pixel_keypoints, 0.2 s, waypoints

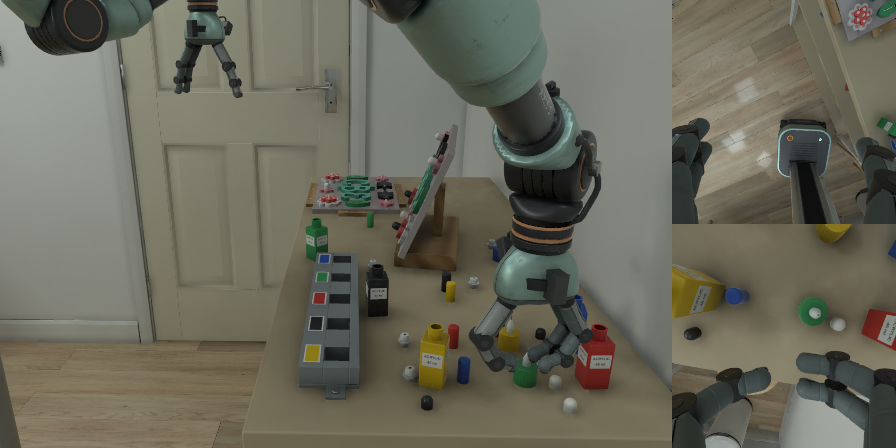R 210 160 647, 0 94 33, 98 -7 20, 19, tips 0 -19 129, 12 18 131, -12 17 130. L -261 -279 1194, 0 94 33, 86 17 -48, 126, tips 0 75 145, 12 -74 147, -12 -74 147. Base. Camera 420, 0 -94 -33

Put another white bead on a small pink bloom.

R728593506700738510730737501t500500500i500500500m500499500 L368205500 B500500500
